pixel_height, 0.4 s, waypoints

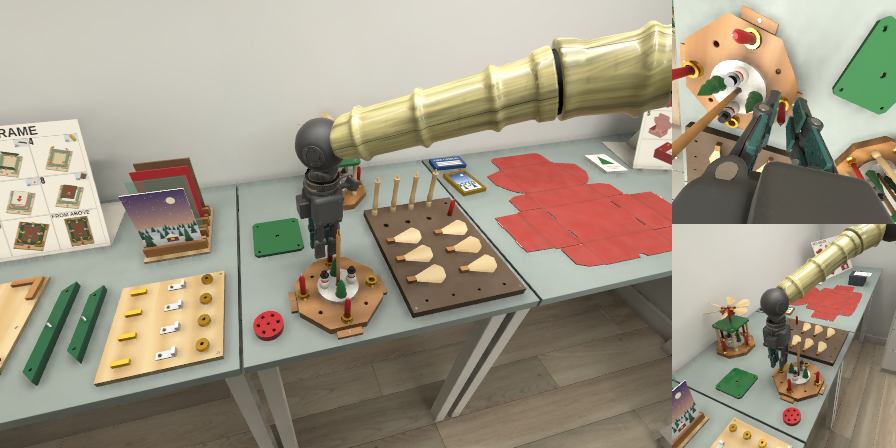R -25 488 495, 0 100 0, -34 0 94, 20. Camera 574, 0 66 75, 100 0 0

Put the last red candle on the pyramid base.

R342213151500511500506
